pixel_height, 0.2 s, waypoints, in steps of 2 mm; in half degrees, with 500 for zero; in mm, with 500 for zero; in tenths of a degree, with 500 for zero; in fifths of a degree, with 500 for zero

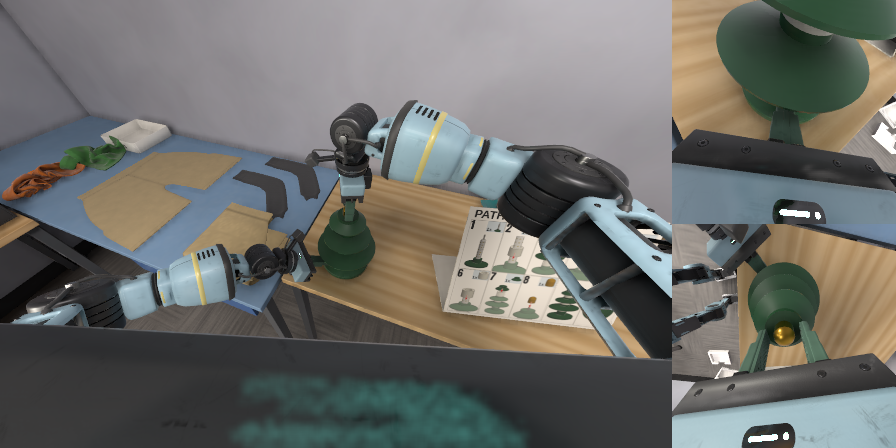R 31 400 403, -1 100 1, -4 -1 100, 43. L -31 602 376, 75 56 35, 42 0 -91, 0. Base. Head 3 49. Camera 1432, 0 75 66, 100 0 0

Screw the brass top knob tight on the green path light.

R347208516499500500497 L325262411499500501500 B500500500 E499500
